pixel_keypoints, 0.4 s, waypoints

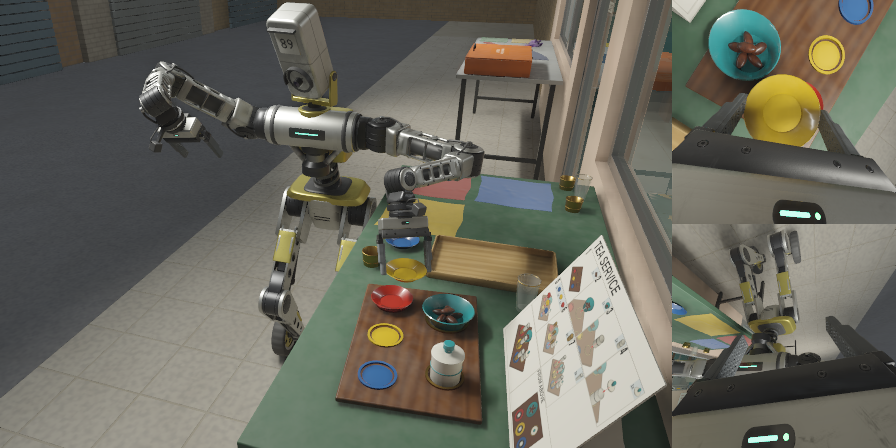R -375 -199 1469, 33 50 80, -91 -5 41, 110. L 164 105 1242, 6 100 -5, -99 5 -12, 96. Base. Camera 755, 0 -89 -45

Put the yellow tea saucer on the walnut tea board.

R341351500 L548509457522587464571590449 B500500500
